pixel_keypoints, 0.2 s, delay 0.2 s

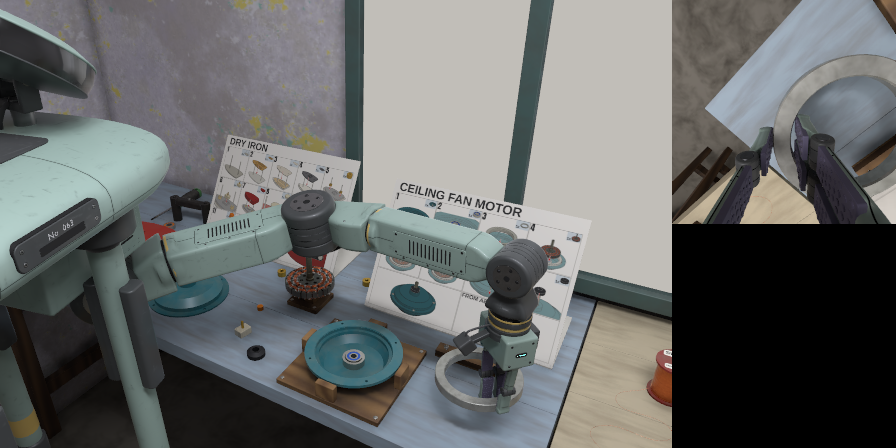R 264 281 929, 2 89 46, -25 -44 86, 21. Base. Camera 1569, -2 -88 -47

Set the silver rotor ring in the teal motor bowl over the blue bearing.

R607628538604720547600708527 B500500500
